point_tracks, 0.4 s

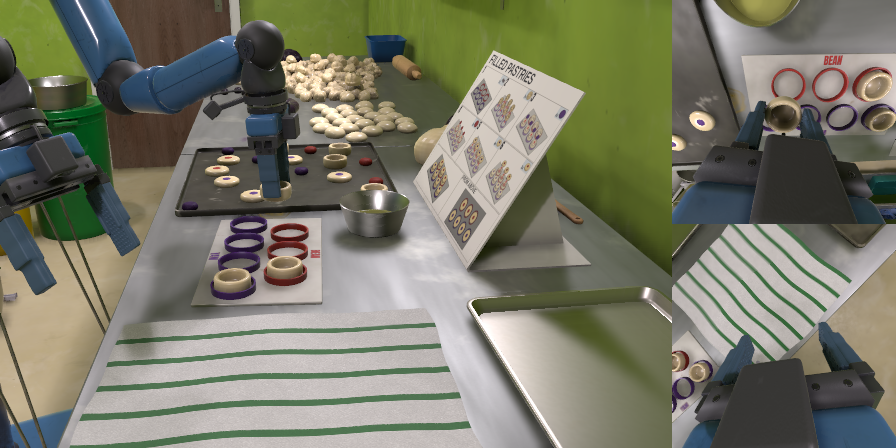R -249 34 697, 49 87 2, -53 32 -79, 94. L -98 -65 1153, 8 93 36, -18 37 -91, 51. Base. Camera 456, -1 -93 -37
0: (23.8, 152.3, 0.694)
1: (128.1, 238.4, 0.742)
2: (35.0, 279.7, 0.652)
10: (266.8, 111.2, 1.110)
11: (269.9, 190.3, 1.121)
12: (280.8, 176.5, 1.185)
base: (0.000, 0.000, 0.000)

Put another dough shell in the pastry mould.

10: (238.8, 127.2, 1.032)
11: (242.3, 211.9, 1.043)
12: (255.5, 196.3, 1.107)
